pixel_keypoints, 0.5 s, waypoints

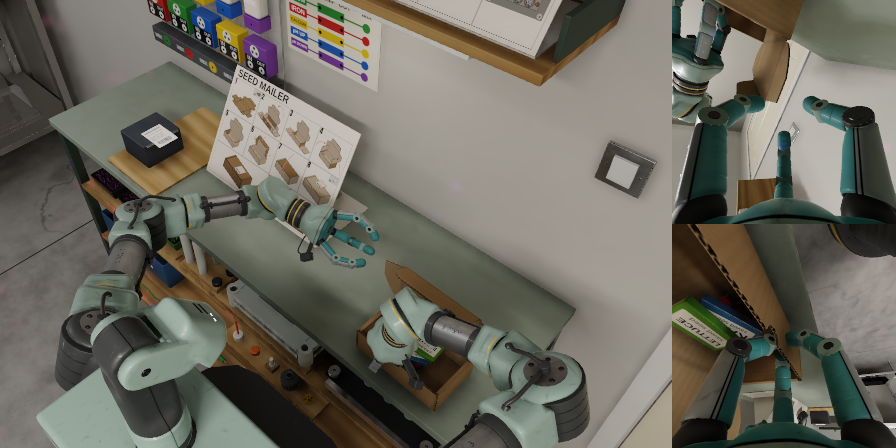R 95 264 1217, -10 47 88, -99 -14 -4, 0, tips 0 -6 145, 7 6 145, -6 1 145. L 64 52 1272, 87 46 -19, 15 11 98, 50, tips 0 33 147, 29 -17 147, -28 -16 147. Base. Camera 1106, 0 -69 -72

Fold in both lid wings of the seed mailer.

R557668501559698502533692501t500524483i471481474m530485473 L480499505530543509529534505t500500500i500500500m500500500 B500500500
